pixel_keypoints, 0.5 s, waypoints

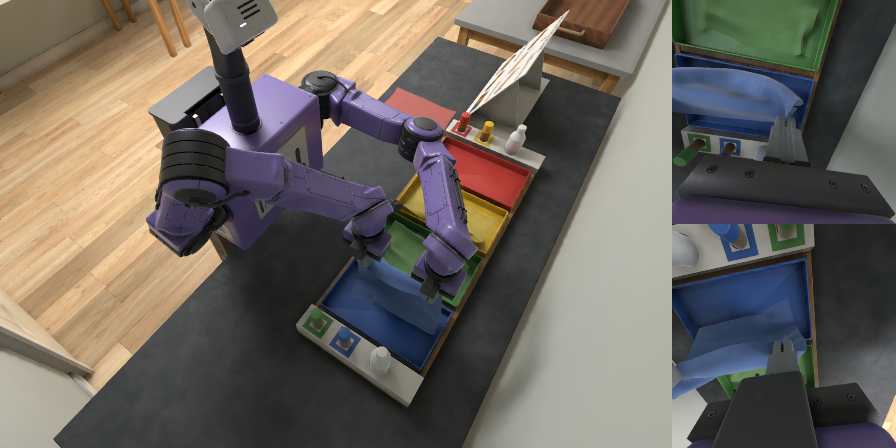R 70 85 944, 3 56 83, -82 -46 34, 2. L 209 157 883, 3 57 82, 82 46 -34, 2. Base. Camera 1800, -3 -56 -83

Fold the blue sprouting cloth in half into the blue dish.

R534484460535531465529527463 L611540459605588462593577465 B500500500
